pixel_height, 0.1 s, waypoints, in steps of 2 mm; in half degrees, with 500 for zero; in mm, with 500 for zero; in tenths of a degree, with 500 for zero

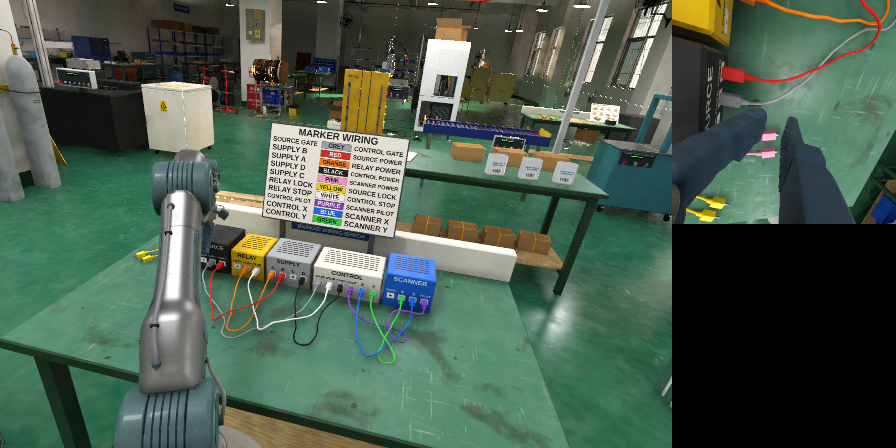R -372 577 978, -5 97 -26, -26 -26 -93, 21. Base. Camera 1481, 3 41 91, 100 -8 0

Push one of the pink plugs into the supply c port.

R190252452499433500500 B500500500
